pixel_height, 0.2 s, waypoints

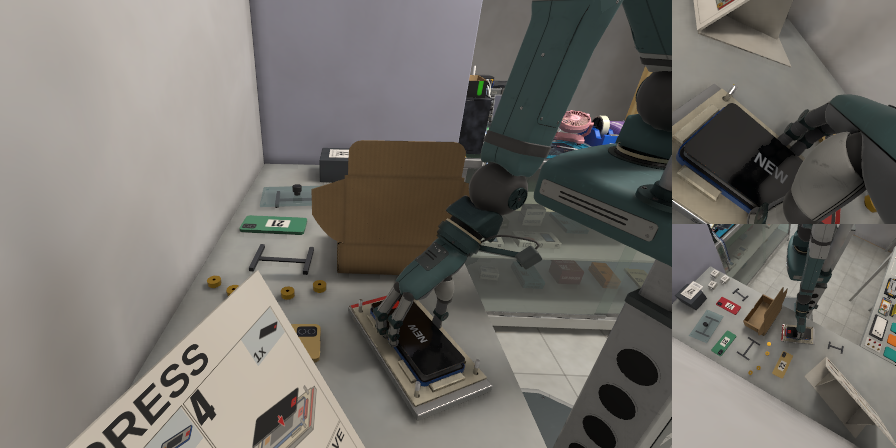R 125 412 417, -2 100 -5, -93 -4 -37, 66, tips 13 8 125, 22 89 126, 3 90 126. Base. Camera 452, 0 49 87, 100 -1 0

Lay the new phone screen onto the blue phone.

R415327040500500500486t500502500i500499500m500498500 B500500500
